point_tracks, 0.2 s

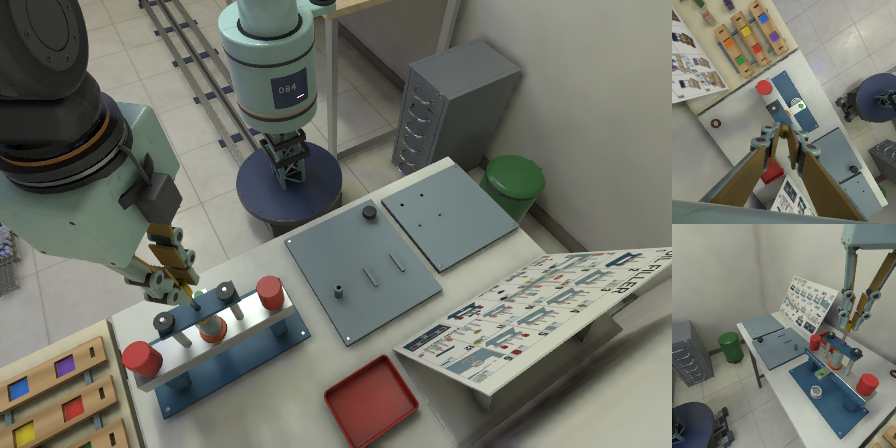R -202 75 494, 0 55 83, 17 -82 55, 17. Base. Camera 764, 0 -56 -83
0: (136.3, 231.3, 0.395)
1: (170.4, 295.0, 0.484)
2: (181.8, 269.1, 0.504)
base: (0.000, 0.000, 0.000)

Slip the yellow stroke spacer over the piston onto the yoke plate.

0: (138.2, 234.4, 0.400)
1: (172.7, 294.6, 0.491)
2: (181.9, 273.5, 0.508)
